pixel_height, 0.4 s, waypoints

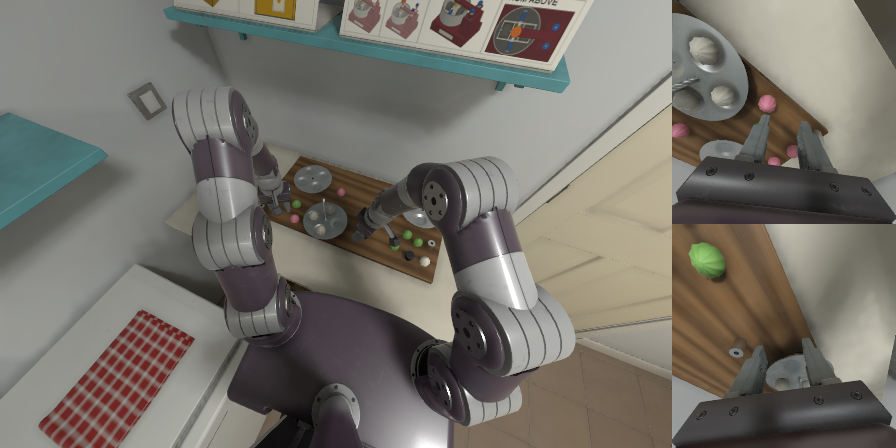R 87 662 391, -22 96 19, -64 1 -77, 50. L -196 640 477, -2 99 13, -99 0 -13, 40. Base. Head 18 57. Camera 766, 0 84 54, 100 0 0

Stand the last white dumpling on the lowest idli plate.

R405246085500484499500 L280207126500500500500 B500500500
